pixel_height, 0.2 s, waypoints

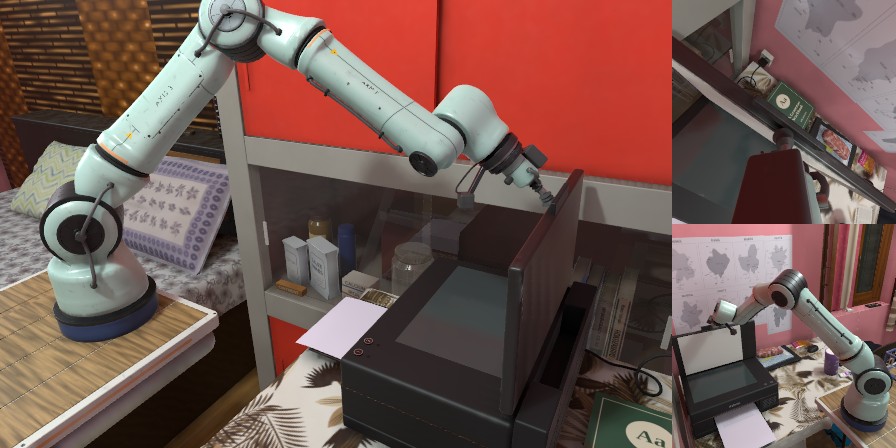R 328 309 726, 71 66 -23, 18 -49 -85, 40. Camera 718, -2 41 91, 100 5 0

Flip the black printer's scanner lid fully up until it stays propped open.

R546198413
